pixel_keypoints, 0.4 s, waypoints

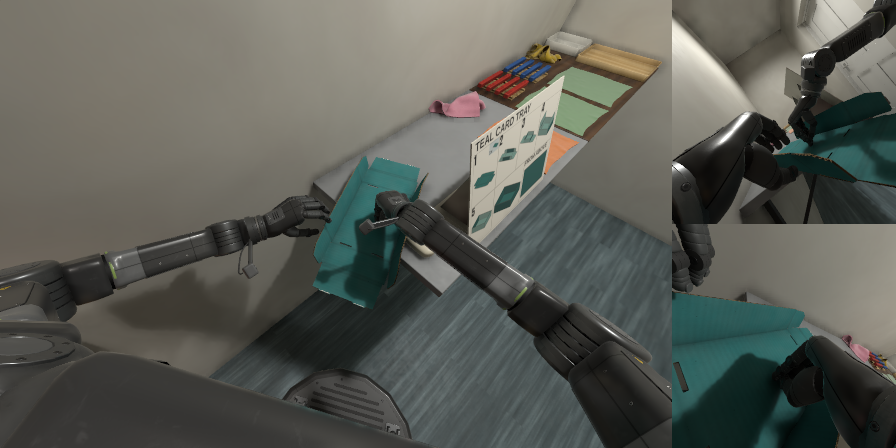R 124 -14 756, -4 41 91, -19 -90 40, 0, tips 14 49 117, 24 47 125, 3 49 124, -13 51 122, -27 53 109. L -40 2 682, 70 15 70, -60 66 45, 35, tips 15 -22 125, 21 -71 126, 4 -72 125, -12 -72 122, -28 -74 109. Base. Head 14 52. Camera 1412, 0 -60 -80

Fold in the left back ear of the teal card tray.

R553462506544501502542487507t496494502i502505502m499502502r500500500l500500500 L438515469473534477488509472t500500500i500499500m500500500r500500500l500500500 B500500500 E501500
